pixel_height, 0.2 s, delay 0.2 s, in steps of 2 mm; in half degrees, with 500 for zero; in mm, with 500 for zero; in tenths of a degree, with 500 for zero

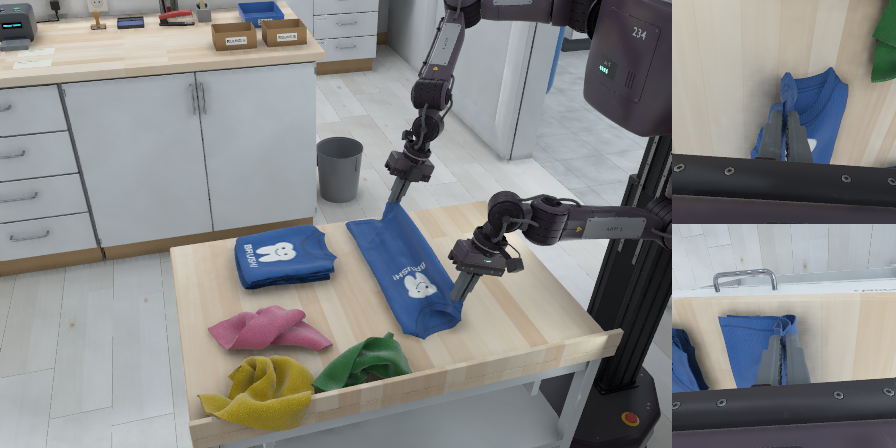R 164 847 1353, -33 94 -9, 91 34 25, 4. L 268 847 981, -33 94 -9, -90 -34 -26, 4. Base. Camera 1713, 1 56 83, 100 -2 0

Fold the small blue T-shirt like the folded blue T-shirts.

R401204423500500500502 L466300422500500500496
